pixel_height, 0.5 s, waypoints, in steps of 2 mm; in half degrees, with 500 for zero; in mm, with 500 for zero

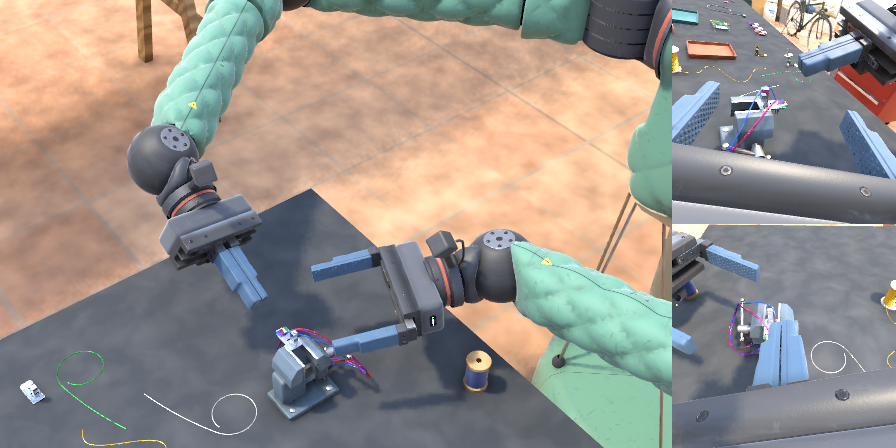R -98 806 743, 56 39 -73, -72 -22 -66, 0. L -6 821 736, -97 11 -22, -22 0 98, 110. Camera 1724, 0 68 73, 100 0 0

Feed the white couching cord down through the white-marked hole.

R202309467562497552500 L331307452500500500500
